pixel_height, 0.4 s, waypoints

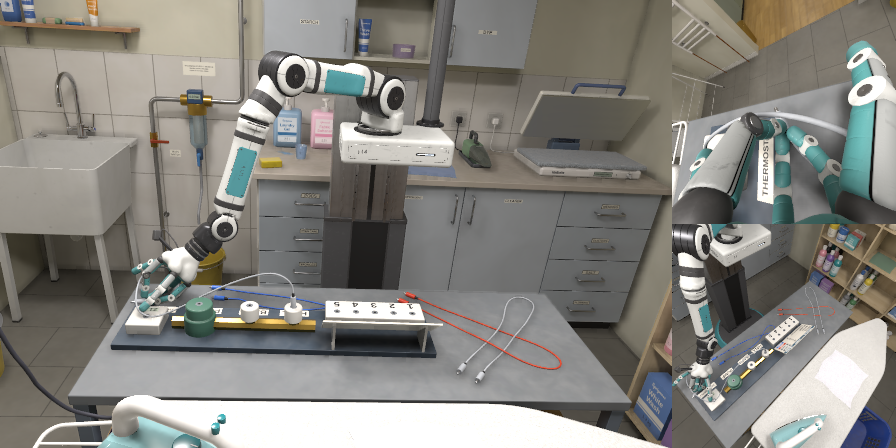R -429 677 1037, -68 64 -35, 59 76 25, 5, tips 0 -9 144, 97 -31 141, 8 8 145, -8 8 145, -98 -32 140. Base. Camera 706, 2 40 92, 100 -6 0

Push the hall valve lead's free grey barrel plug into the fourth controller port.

R146286056500500500495t500501500i497501502m497499499r504498498l505501502 B500500500
